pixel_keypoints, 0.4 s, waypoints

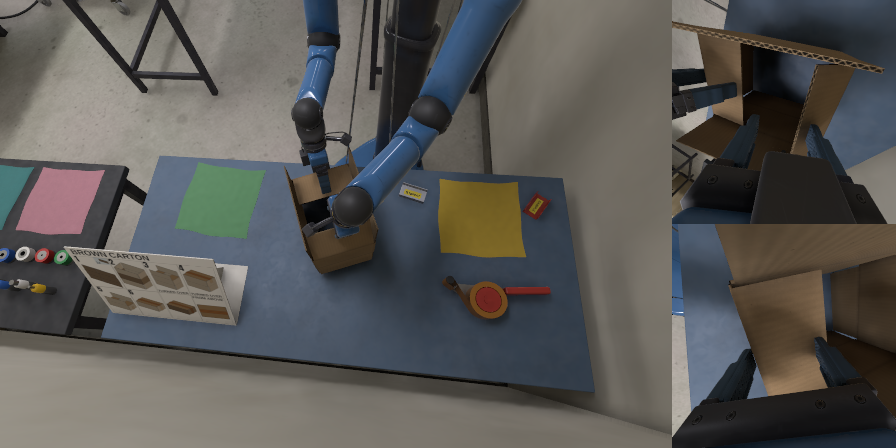R -39 -134 984, 15 63 76, 22 73 -65, 79. L 2 -8 852, -14 12 98, 26 96 -8, 65. Base. Camera 1067, -6 -34 -94

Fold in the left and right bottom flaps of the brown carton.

R479384500483419497490448503 L506481514502510514495468511 B500500500
